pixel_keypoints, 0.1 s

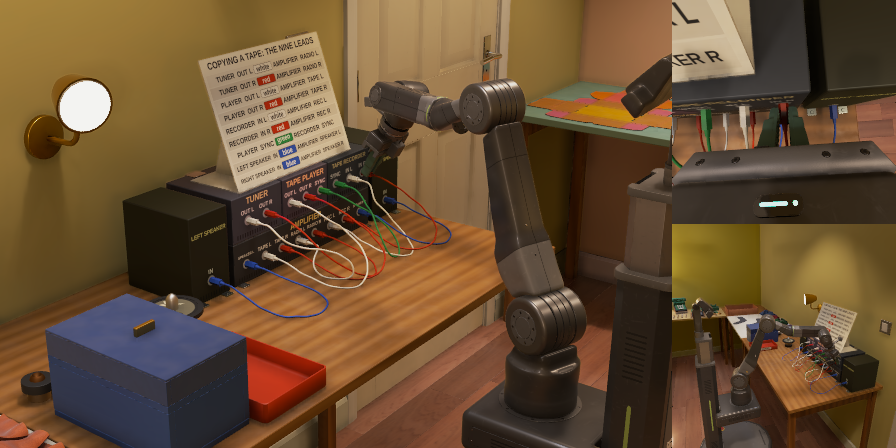R 79 -131 2561, -40 70 59, 61 -28 74, 11. Base. Camera 1738, -1 -94 -35

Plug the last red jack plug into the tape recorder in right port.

R553363500526421498536414502 B500500500
